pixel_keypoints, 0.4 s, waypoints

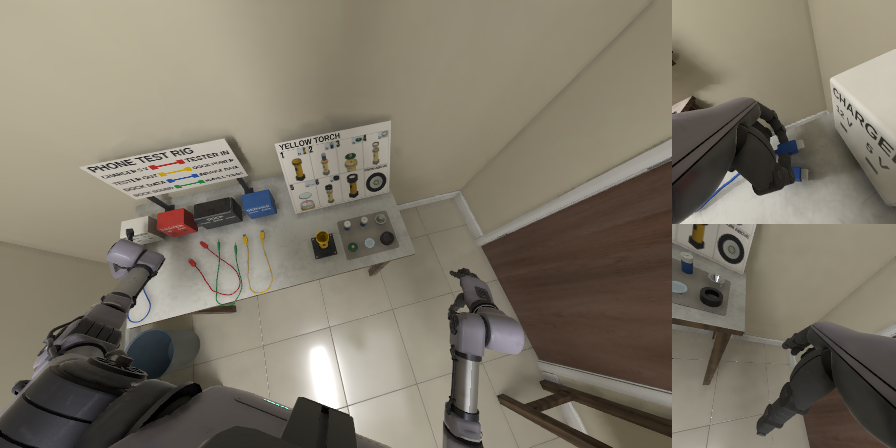R 377 215 715, 0 36 93, 30 -89 35, 96, tips 15 -12 123, 26 105 124, 5 106 125, -16 106 122, -40 102 103. L -752 148 860, -7 19 98, 93 -35 13, 4, tips 15 -32 108, 22 -59 110, 5 -45 63, -12 -43 55, -28 -40 51. Base. Head 17 69. Camera 876, 0 -36 -93

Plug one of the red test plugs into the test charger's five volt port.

R638593500t500500500 L276556523305556519303557520t504478488i498521485m500500500r500501500l500500500 B500500500
